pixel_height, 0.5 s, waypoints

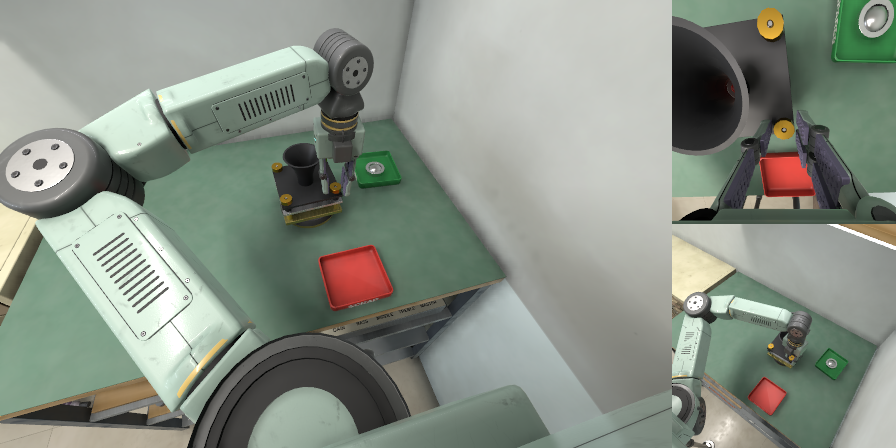R -1 409 430, -4 100 3, 98 4 18, 31. Base. Head -15 52. Camera 528, 0 79 62, 100 0 0

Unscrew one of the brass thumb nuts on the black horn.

R335183119495626504500 B500500500
